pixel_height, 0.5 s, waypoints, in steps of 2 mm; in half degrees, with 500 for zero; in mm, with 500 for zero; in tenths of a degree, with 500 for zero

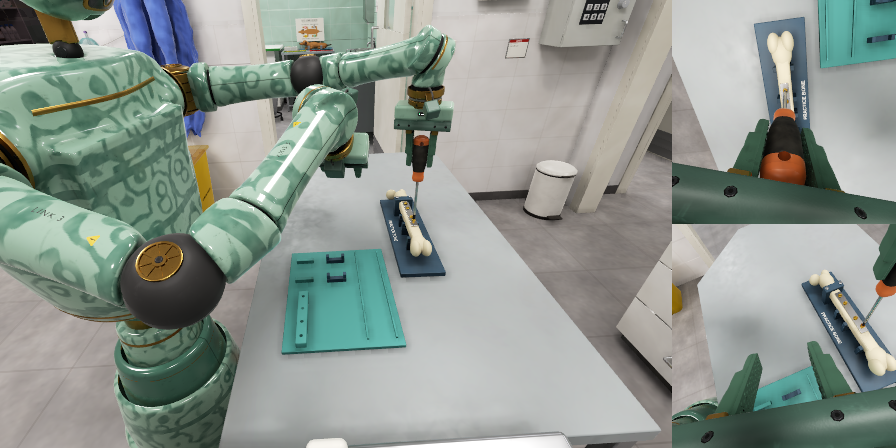R 6 275 621, 12 71 69, 99 -1 -17, 50. L 174 282 681, 3 100 3, -95 2 31, 33. Base. Camera 1345, -2 54 84, 100 3 0

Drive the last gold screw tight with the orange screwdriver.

R342170535 L420159532502562499467 B500500500
